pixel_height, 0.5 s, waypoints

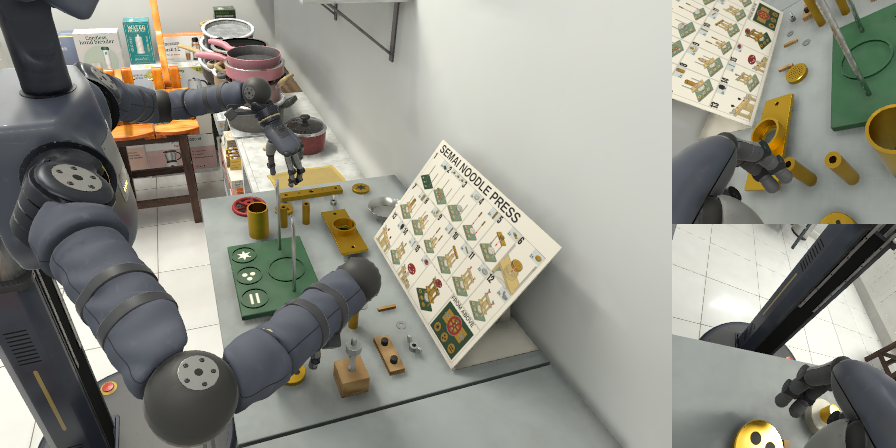R -54 682 552, 0 100 0, -98 0 21, 62, tips 15 8 125, 24 85 126, 6 85 125, -10 40 66, -21 39 59. L -117 615 1090, 0 100 0, -75 0 66, 62, tips 15 -8 124, 24 -85 125, 6 -85 125, -10 -40 66, -21 -39 60. Base. Camera 726, 2 57 82, 100 -4 0

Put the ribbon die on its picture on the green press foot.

R290358044500500500499t499500500i500500500m500500500r500501500l500500501 L283207013499502501500t500500500i500499500m501500500r500500500l500500500 B500500500
